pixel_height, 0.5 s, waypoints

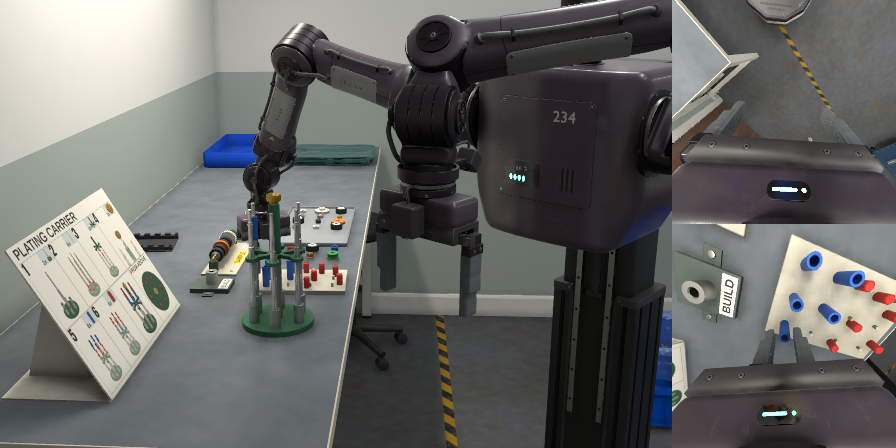R -167 599 1714, 0 100 0, 94 0 35, 26. L 102 344 888, 0 100 0, 70 0 -72, 110. Base. Camera 659, 0 28 96, 100 1 0

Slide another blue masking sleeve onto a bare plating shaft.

R264267056500499500474 L425291315500500500500 B500500500
